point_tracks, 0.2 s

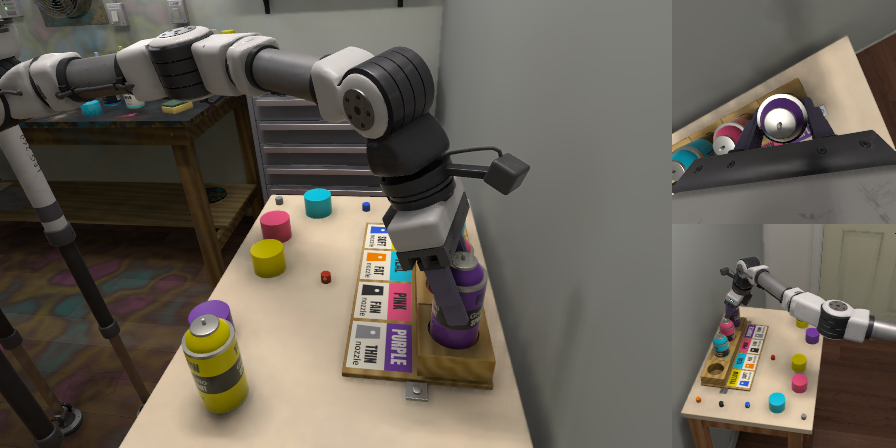R 133 75 438, 40 85 34, -40 50 -77, 51. Camera 1248, -6 -85 -52
0: (423.0, 195.4, 0.397)
1: (464.7, 273.3, 0.465)
2: (453.3, 315.5, 0.411)

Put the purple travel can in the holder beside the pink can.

0: (422.1, 207.0, 0.403)
1: (462.7, 284.8, 0.468)
2: (453.0, 321.4, 0.421)
